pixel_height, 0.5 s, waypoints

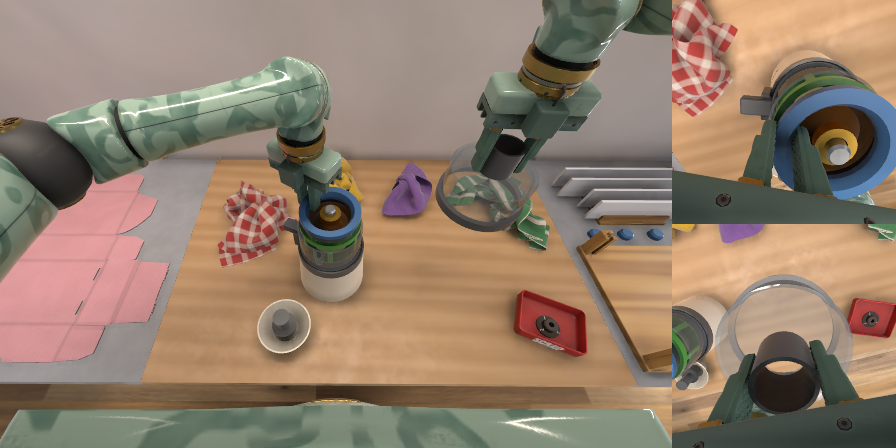R 238 299 325, 0 100 1, 100 0 -5, 48. L -50 415 350, 0 100 1, 84 1 -54, 16. Base. Head 0 54. Camera 662, 0 81 58, 100 0 0

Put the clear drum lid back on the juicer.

R497161364500500500490 L308201242500500500510 B500500500
